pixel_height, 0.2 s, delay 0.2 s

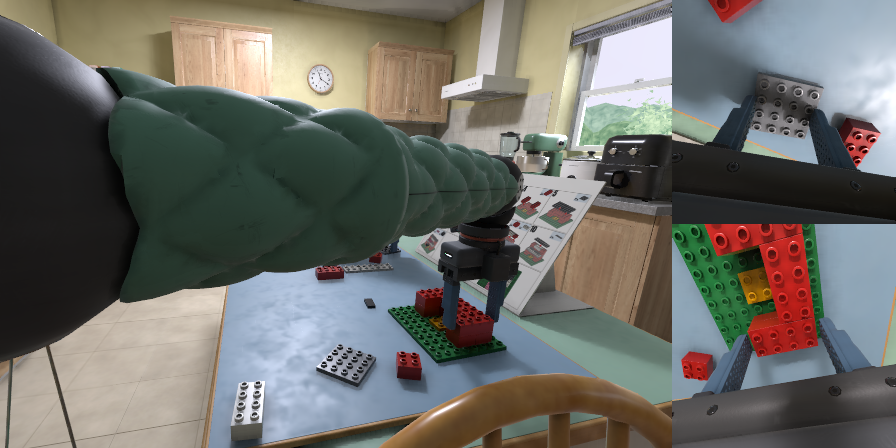R 223 252 472, 0 100 0, 95 0 30, 72. L 163 280 957, 0 100 0, -53 0 85, 57. Camera 309, 1 22 97, 100 -3 0

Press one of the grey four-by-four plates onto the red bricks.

R463295095500495500500 L388235065500501500490
